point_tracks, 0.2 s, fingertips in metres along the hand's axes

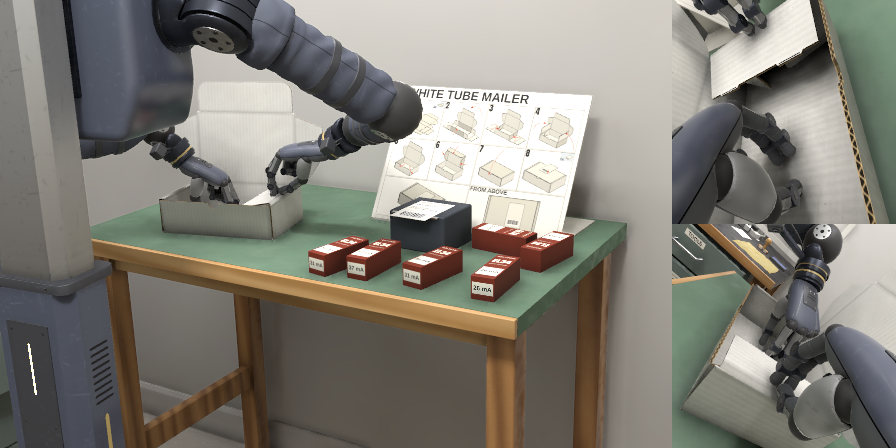R -109 -64 1903, -31 85 42, -87 -44 24, 0, tips 14 51 116, 23 63 125, 6 65 125, -10 42 60, -22 40 55. L -259 -13 1984, 6 95 29, -100 5 3, 22, tips 15 -31 122, 23 -69 124, 6 -68 124, -10 -41 61, -21 -40 56. Base. Camera 1355, -4 -96 -28
0: (299.3, 139.8, 1.852)
1: (286.2, 193.9, 1.900)
2: (277.8, 189.8, 1.905)
3 thumb: (0.014, 0.051, 0.116)
4 index: (0.023, 0.063, 0.125)
5 middle: (0.006, 0.065, 0.125)
6 ring: (-0.010, 0.042, 0.060)
7 little: (-0.022, 0.040, 0.055)
10: (208.2, 162.1, 1.949)
11: (203.9, 217.3, 1.985)
12: (223.4, 216.3, 1.984)
13 thumb: (0.015, -0.031, 0.122)
14 index: (0.023, -0.069, 0.124)
15 middle: (0.006, -0.068, 0.124)
16 ring: (-0.010, -0.041, 0.061)
17 little: (-0.021, -0.040, 0.056)
base: (0.000, 0.000, 0.000)

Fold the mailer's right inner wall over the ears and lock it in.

0: (297.1, 153.7, 1.859)
1: (287.1, 209.3, 1.903)
2: (274.5, 203.4, 1.910)
3 thumb: (0.015, 0.035, 0.123)
4 index: (0.023, 0.060, 0.124)
5 middle: (0.006, 0.060, 0.124)
6 ring: (-0.010, 0.042, 0.059)
7 little: (-0.021, 0.040, 0.054)
10: (207.7, 172.3, 1.955)
11: (201.1, 227.1, 1.991)
12: (222.3, 226.6, 1.989)
13 thumb: (0.015, -0.028, 0.124)
14 index: (0.024, -0.068, 0.125)
16 ring: (-0.010, -0.041, 0.062)
